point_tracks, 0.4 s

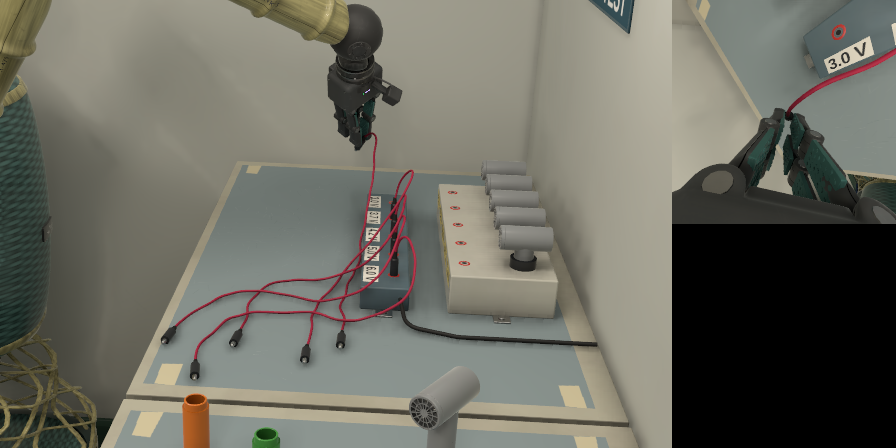R 33 -167 1725, 1 57 82, -74 56 -38, 11. Camera 627, 3 -93 -37
0: (354.0, 80.4, 1.627)
1: (360.0, 123.1, 1.731)
2: (347.3, 132.3, 1.719)

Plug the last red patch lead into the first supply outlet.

0: (353.3, 63.0, 1.612)
1: (357.7, 117.6, 1.702)
2: (351.3, 123.7, 1.691)
